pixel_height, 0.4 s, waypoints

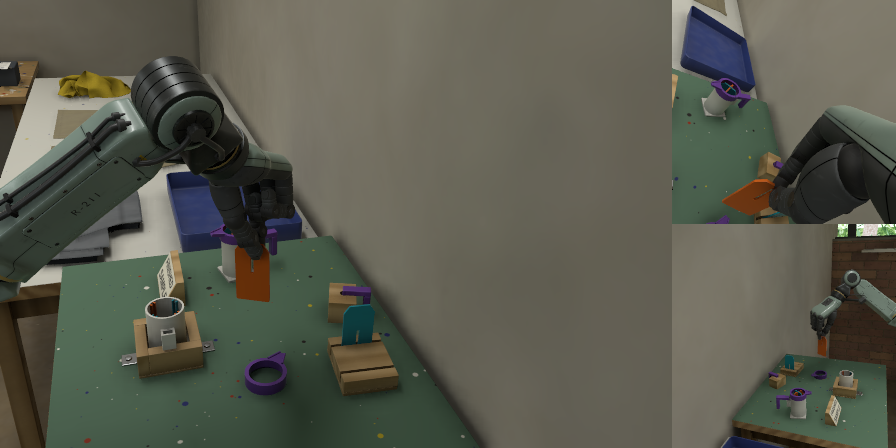R -82 387 694, 17 99 3, 32 -9 94, 0, tips 19 48 148, 22 63 150, 8 54 76, -14 51 67. Base. Camera 597, 2 45 89, 100 -5 0

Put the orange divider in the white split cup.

R163248185502537500501t503523490i505476489m500500500r500500500 B500500500
